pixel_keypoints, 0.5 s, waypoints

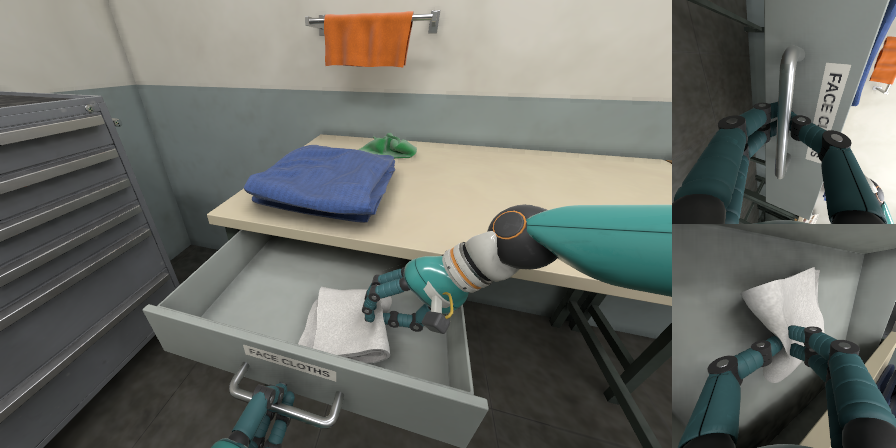R 69 145 438, -61 56 57, -74 -66 -14, 3, tips 0 -9 143, 12 10 145, -12 12 146. L -75 226 356, 27 -21 94, 7 -97 -24, 0, tips 0 5 145, 12 -4 146, -12 -5 146. Base. Head 17 32. Camera 1066, 0 -85 -52

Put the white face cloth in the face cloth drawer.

R606591503558652505548643510t500522487i500482491m500480491 L379889499442747500442765500t500499499i500502499m500502499 B500500500
